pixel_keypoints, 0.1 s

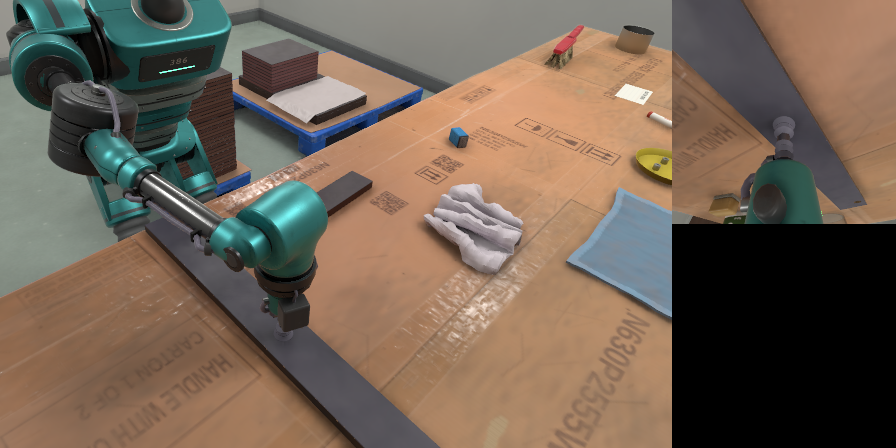R -67 139 628, -8 78 63, 90 -21 37, 0. Camera 522, 9 -78 -63

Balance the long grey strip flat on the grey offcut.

R450548489
